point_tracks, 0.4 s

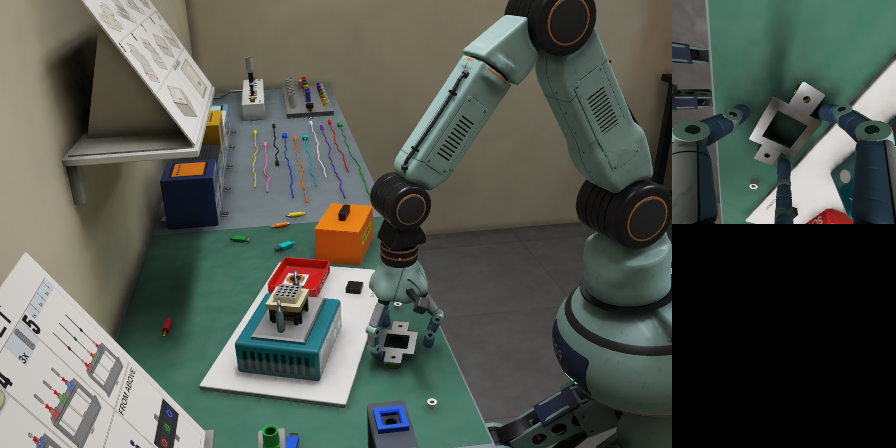R 104 191 1106, 2 90 43, -98 -7 20, 88, tips 0 -52 147, 45 26 147, -45 26 147. Base. Camera 1469, -4 -91 -42
0: (397.5, 274.1, 1.055)
1: (428.2, 338.9, 1.095)
2: (364.9, 332.3, 1.116)
3: (0.000, -0.052, 0.147)
4: (0.045, 0.026, 0.147)
5: (-0.045, 0.026, 0.147)
base: (0.000, 0.000, 0.000)

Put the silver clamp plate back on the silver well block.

0: (397.6, 277.3, 1.057)
1: (426.2, 341.7, 1.098)
2: (366.8, 335.4, 1.118)
3: (0.000, -0.046, 0.147)
4: (0.040, 0.023, 0.147)
5: (-0.040, 0.023, 0.147)
